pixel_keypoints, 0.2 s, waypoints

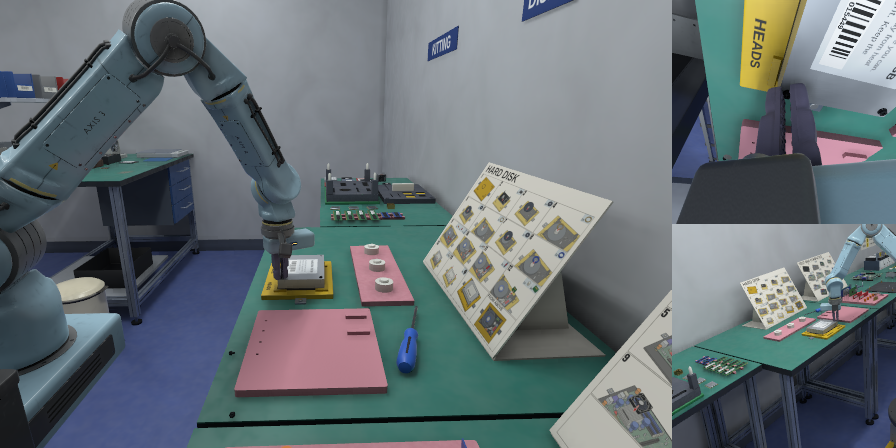R -123 106 861, 0 96 29, 87 -14 47, 5. Base. Camera 1219, 0 -96 -29

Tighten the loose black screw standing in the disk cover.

R441492502438572508447572495
